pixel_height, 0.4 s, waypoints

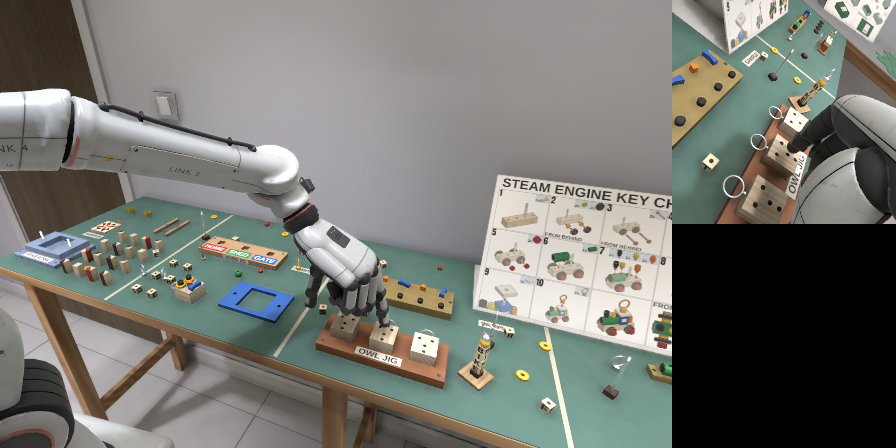R 29 455 534, 0 100 0, 94 0 -34, 88, tips 21 -8 177, 21 142 178, 9 62 106, -14 57 94, -30 56 84. Camera 530, 1 45 89, 100 -2 0

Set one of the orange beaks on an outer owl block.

R349301085500494500471t500522500i500481500m500500501l500500500
